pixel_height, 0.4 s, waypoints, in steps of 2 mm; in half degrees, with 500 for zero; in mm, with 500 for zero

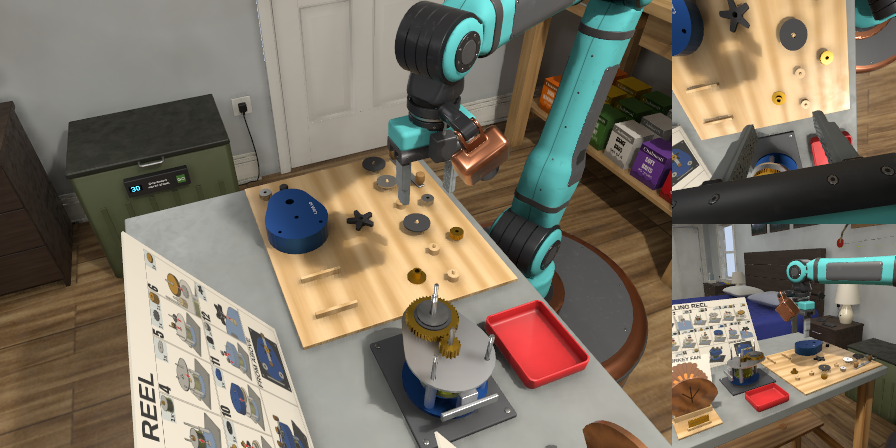R 116 481 613, 1 100 -1, 94 -1 34, 64. Camera 1510, -3 66 75, 100 4 0

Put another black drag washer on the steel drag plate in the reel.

R419189477501500502500
